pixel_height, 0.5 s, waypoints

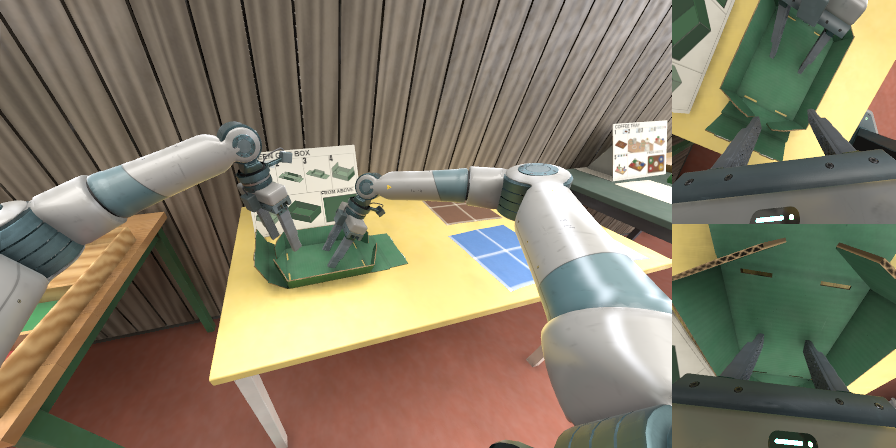R -20 497 531, -45 89 -11, 24 0 -97, 70. L -136 374 461, 20 98 5, 75 -12 -65, 82. Base. Head -17 35. Camera 516, 0 58 82, 100 0 0

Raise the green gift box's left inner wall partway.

R329257006500500499501 L299248120509542501503 B500500500
